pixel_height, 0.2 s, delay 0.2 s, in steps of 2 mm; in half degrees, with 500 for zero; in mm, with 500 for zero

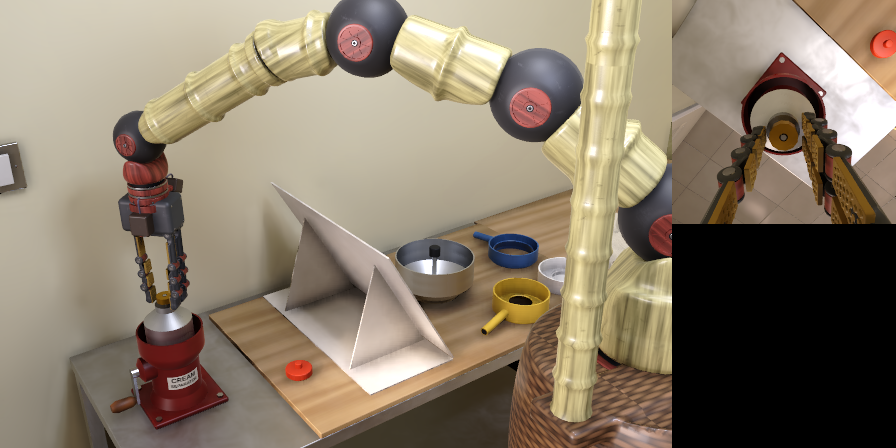R -316 652 1135, 0 100 0, 97 0 -25, 38. Camera 1656, -1 43 90, 100 3 0

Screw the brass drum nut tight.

R163290502500395500479
